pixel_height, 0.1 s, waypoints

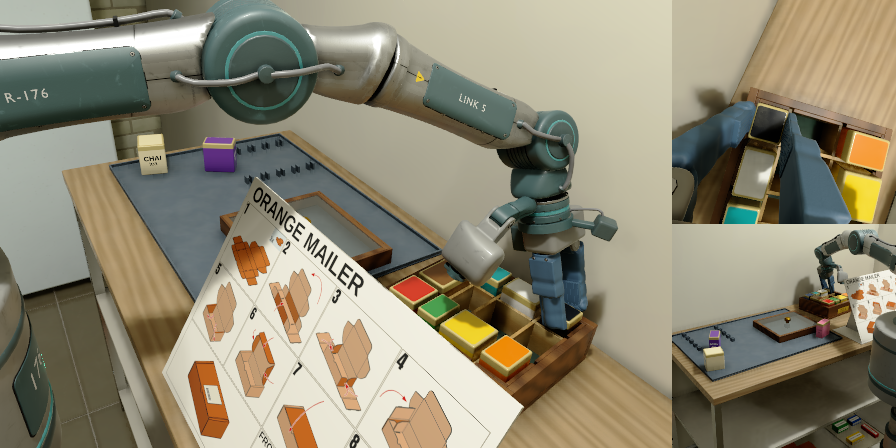R 325 483 577, 24 93 -28, -77 0 -64, 37. Base. Camera 565, 2 51 86, 100 -4 0

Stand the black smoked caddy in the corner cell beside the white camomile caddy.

R554317081500499500464 B500500500
